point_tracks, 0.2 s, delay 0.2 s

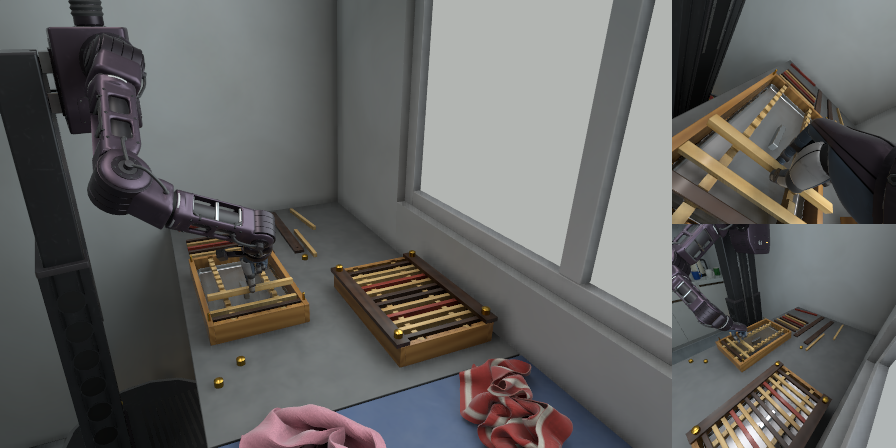R -195 141 1066, 1 92 38, -34 -35 87, 0, tips 12 29 105, 13 47 106, 5 37 55, -8 34 50, -17 32 46. Base. Camera 614, -1 -92 -38
0: (245.4, 236.7, 1.020)
1: (250.8, 286.5, 1.057)
2: (249.1, 282.3, 1.075)
3: (0.012, 0.029, 0.105)
4: (0.013, 0.047, 0.106)
5: (0.005, 0.037, 0.055)
6: (-0.008, 0.034, 0.050)
7: (-0.017, 0.032, 0.046)
base: (0.000, 0.000, 0.000)

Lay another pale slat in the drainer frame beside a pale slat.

0: (244.9, 238.0, 1.019)
1: (251.3, 287.6, 1.057)
2: (249.7, 283.5, 1.074)
3: (0.015, 0.043, 0.100)
4: (0.016, 0.033, 0.101)
6: (-0.008, 0.034, 0.049)
7: (-0.016, 0.032, 0.046)
